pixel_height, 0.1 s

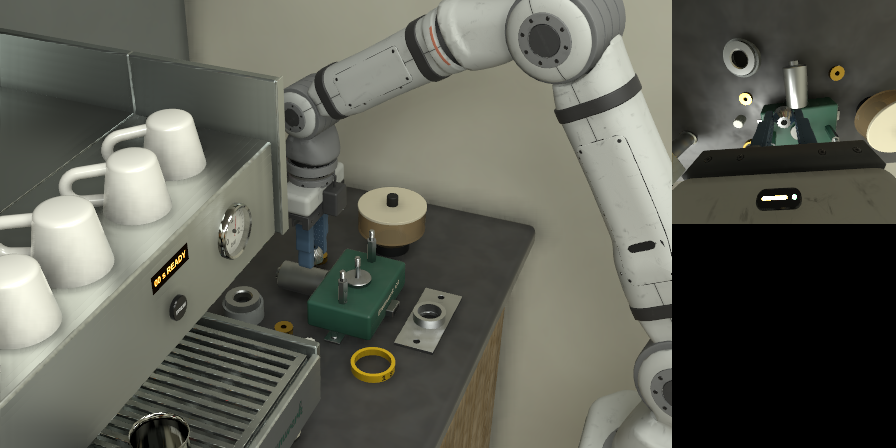R -36 769 1126, 0 100 0, 43 0 90, 29. Base. Camera 864, 0 54 84, 100 0 0

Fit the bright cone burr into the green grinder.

R346245105500500499494 B500500500
